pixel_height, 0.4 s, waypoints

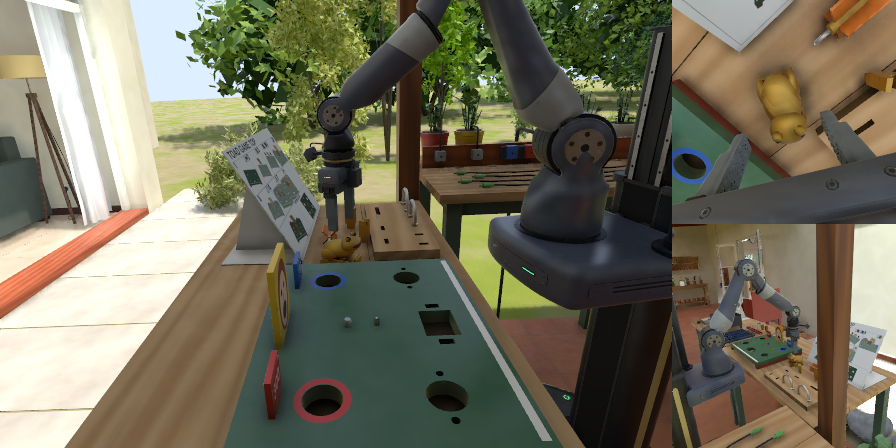R -1 287 817, 0 100 0, 43 0 90, 74. Base. Camera 393, -2 34 94, 100 5 0

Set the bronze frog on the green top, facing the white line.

R341229082500500500496
